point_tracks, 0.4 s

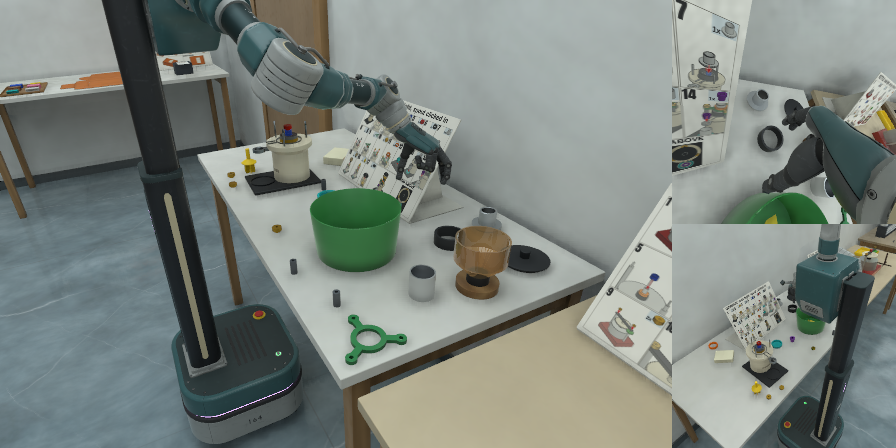R 208 -117 1092, 2 88 47, 97 9 -22, 92, tips 15 -7 124, 24 101 126, 6 100 126, -10 40 66, -22 39 59. Base. Camera 1333, -4 -88 -48
0: (423.6, 126.9, 1.036)
1: (397.3, 173.6, 1.104)
2: (443.7, 176.7, 1.079)
3: (0.015, -0.007, 0.124)
4: (0.024, 0.101, 0.126)
5: (0.006, 0.100, 0.126)
6: (-0.010, 0.040, 0.066)
7: (-0.022, 0.039, 0.059)
base: (0.000, 0.000, 0.000)

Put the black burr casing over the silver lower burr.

0: (423.7, 127.1, 1.035)
1: (397.4, 173.8, 1.104)
2: (443.8, 176.9, 1.079)
4: (0.024, 0.100, 0.126)
6: (-0.010, 0.040, 0.065)
7: (-0.021, 0.039, 0.059)
base: (0.032, -0.060, -0.001)
